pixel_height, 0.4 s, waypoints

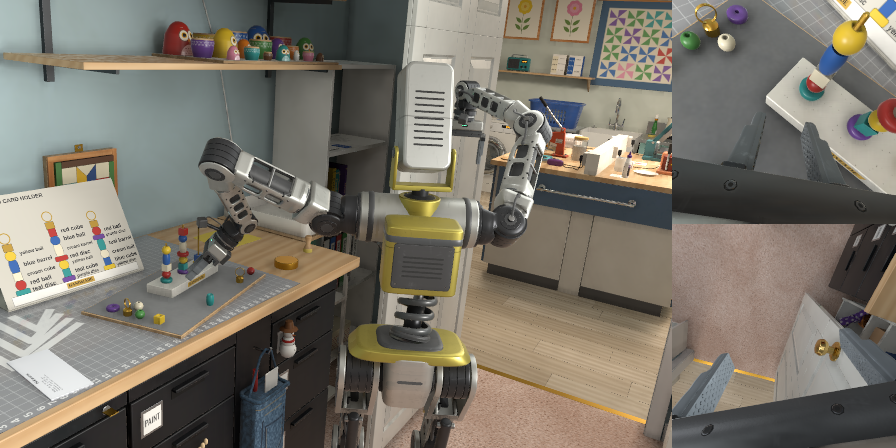R 408 325 1891, 0 100 0, -100 0 1, 110. L -357 641 1587, -66 74 -9, -14 0 99, 38. Base. Camera 719, 2 29 96, 100 -7 0

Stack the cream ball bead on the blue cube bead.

R458158394 L137290065500449500500 B500500500
